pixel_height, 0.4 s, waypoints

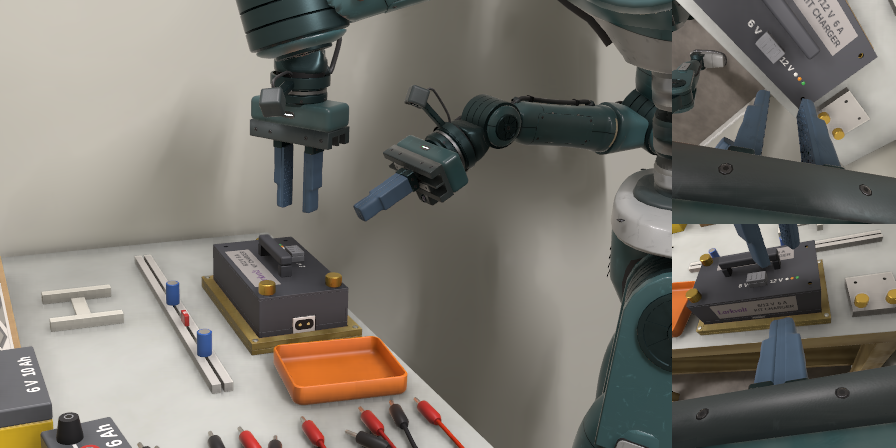R 47 352 1179, -78 47 -42, -48 -1 88, 0. L -37 329 1138, -1 100 1, -85 -1 53, 26. Base. Camera 451, 1 30 95, 100 -3 0

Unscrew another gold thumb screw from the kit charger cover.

R365208099500500500501 L319218121499601500500
